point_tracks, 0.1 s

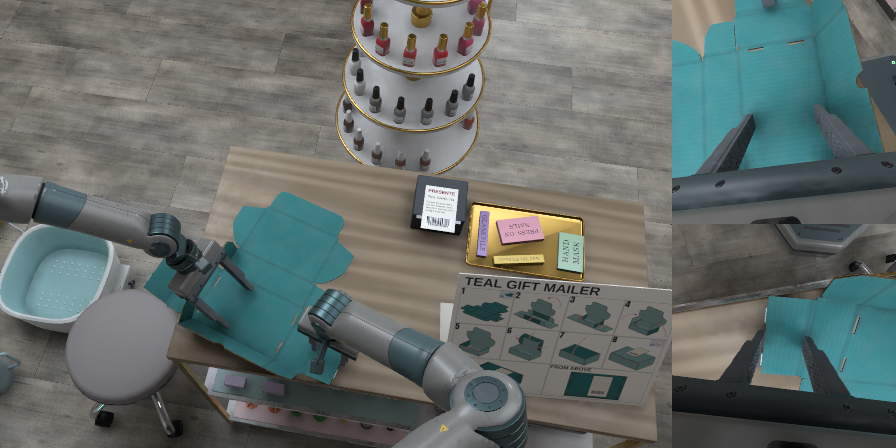R -12 274 1343, -3 45 89, -89 -42 18, 57. L -224 180 1401, 46 61 65, -46 79 -41, 89. Base. Camera 1339, -1 -47 -88
0: (330.6, 334.9, 1.235)
1: (345.5, 359.3, 1.335)
2: (313.5, 342.7, 1.350)
10: (202.6, 273.6, 1.323)
11: (221.7, 324.4, 1.379)
12: (247.6, 283.3, 1.423)
base: (0.000, 0.000, 0.000)

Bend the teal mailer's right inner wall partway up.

0: (327.0, 329.0, 1.221)
1: (341.4, 353.6, 1.322)
2: (309.8, 337.2, 1.335)
10: (205.9, 278.5, 1.341)
11: (224.1, 328.6, 1.396)
12: (249.8, 287.6, 1.442)
